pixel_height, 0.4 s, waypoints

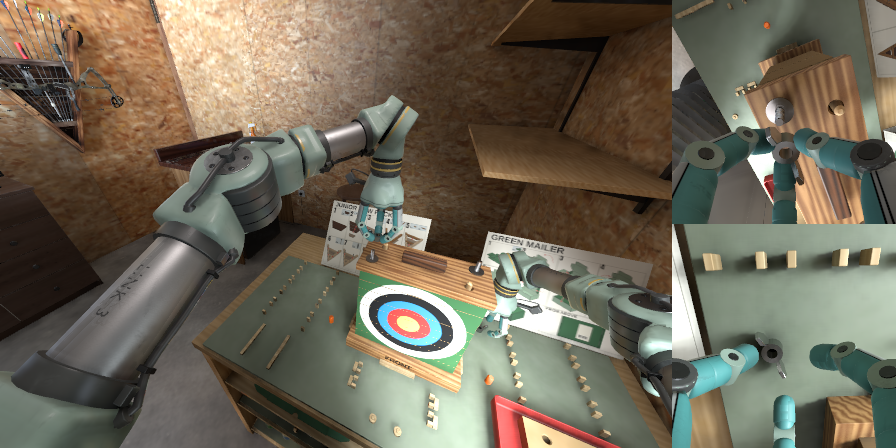R 474 648 440, 0 100 -1, -83 -1 -56, 45, tips 0 -31 147, 27 15 146, -26 16 146. L 97 299 433, 0 100 0, 26 0 97, 15, tips 0 17 146, 13 -7 146, -14 -7 147. Base. Camera 714, 0 53 85, 100 0 0

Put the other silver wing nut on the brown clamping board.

R481322049501506499501t500500500i500500500m499500500 L377234415500500500485t499490495i493506496m510508494 B500500500
